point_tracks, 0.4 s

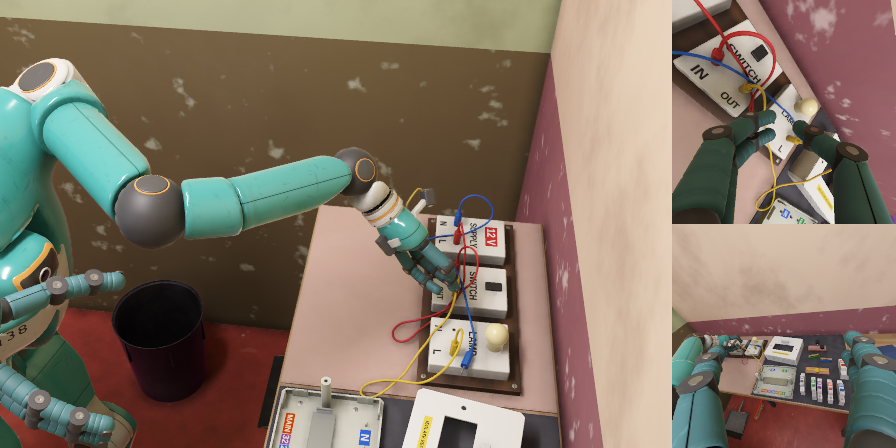R -208 113 680, 93 15 34, 9 79 -60, 126, tips 0 -75 146, 12 74 147, -12 74 147. L 169 91 1196, 62 71 34, 45 4 -89, 18, tips 0 18 146, 12 -16 147, -12 -17 147. Base. Camera 998, 0 -73 -68
0: (-47.7, 337.3, 0.639)
1: (107.5, 281.3, 0.724)
2: (92.9, 429.0, 0.636)
3: (0.000, -0.075, 0.146)
4: (0.012, 0.074, 0.147)
5: (-0.012, 0.074, 0.147)
10: (398.0, 226.8, 1.156)
11: (450.2, 282.4, 1.180)
12: (436.5, 279.9, 1.213)
13: (0.000, 0.018, 0.146)
14: (0.012, -0.016, 0.147)
15: (-0.012, -0.017, 0.147)
base: (0.000, 0.000, 0.000)

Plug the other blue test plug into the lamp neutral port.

0: (-47.7, 337.4, 0.639)
1: (107.5, 281.4, 0.724)
2: (92.9, 429.1, 0.636)
10: (413.6, 232.6, 1.141)
11: (460.7, 284.8, 1.187)
12: (441.5, 283.7, 1.214)
